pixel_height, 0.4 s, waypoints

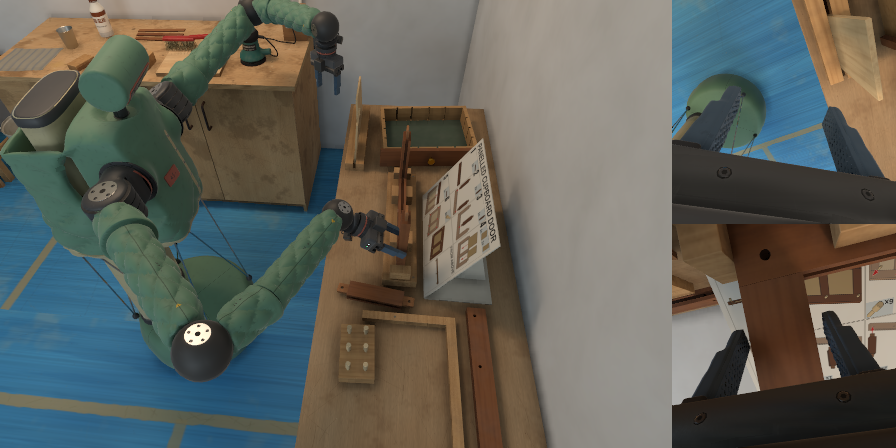R 156 970 779, 86 50 -10, 12 0 99, 66. L -53 814 1360, 0 100 0, 73 0 -68, 74. Base. Camera 1096, -2 75 66, 100 3 0

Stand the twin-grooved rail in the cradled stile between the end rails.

R386241136500500504500 L327086281500500500500 B500500500
